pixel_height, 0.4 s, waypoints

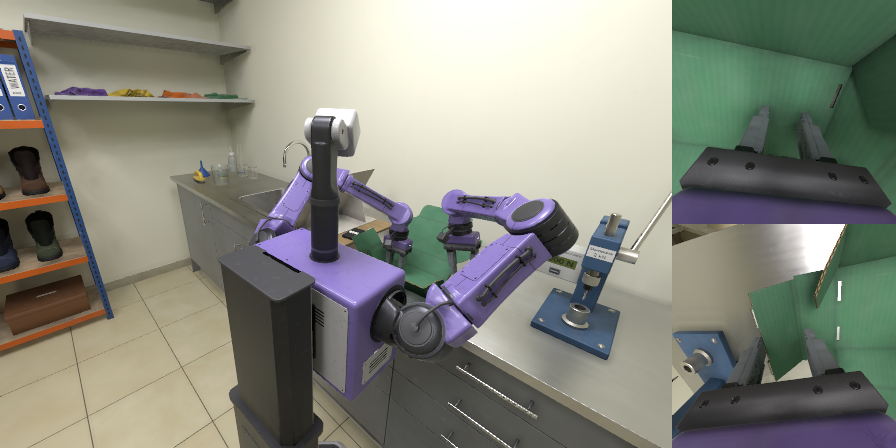R 405 474 806, 19 97 -18, -70 26 66, 55. L 230 564 975, 0 100 0, -73 0 69, 40. Base. Camera 579, 1 37 93, 100 -2 0

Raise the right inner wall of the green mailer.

R472279085507500507491 L394267011500500500501
